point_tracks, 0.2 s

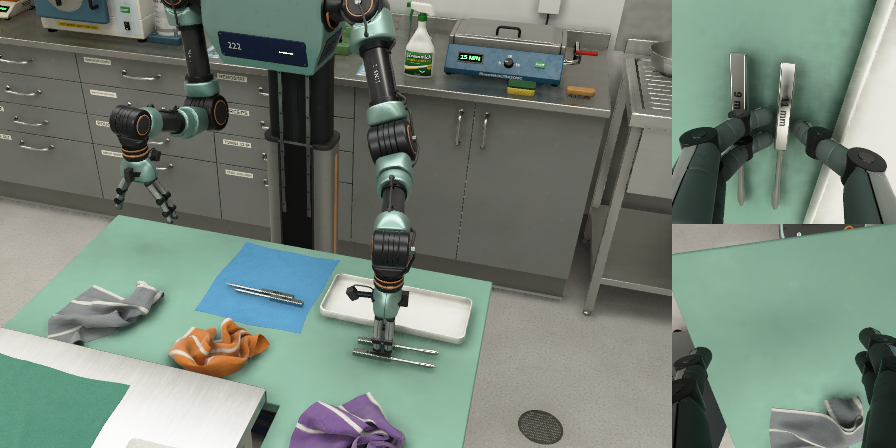R -466 -34 1734, -1 84 55, 94 20 -28, 126, tips 0 -75 146, 12 74 147, -12 74 147. L 102 243 1488, -1 83 55, 20 -54 82, 17, tips 0 17 146, 12 -18 147, -12 -17 146. Base. Camera 1884, 1 -84 -55
0: (136.9, 165.7, 1.668)
1: (118.4, 203.3, 1.754)
2: (170.1, 214.8, 1.713)
3: (0.000, -0.075, 0.146)
4: (0.012, 0.074, 0.147)
5: (-0.012, 0.074, 0.147)
10: (386.8, 294.2, 1.422)
11: (385.1, 333.0, 1.503)
12: (382.6, 345.0, 1.472)
13: (0.000, 0.017, 0.146)
14: (0.012, -0.018, 0.147)
15: (-0.012, -0.017, 0.146)
base: (0.000, 0.000, 0.000)

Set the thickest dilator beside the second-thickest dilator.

0: (137.0, 165.7, 1.668)
1: (118.5, 203.3, 1.754)
2: (170.2, 214.8, 1.713)
10: (386.7, 294.0, 1.421)
11: (385.0, 332.8, 1.503)
12: (382.5, 344.8, 1.472)
13: (0.000, 0.017, 0.145)
14: (0.012, -0.019, 0.147)
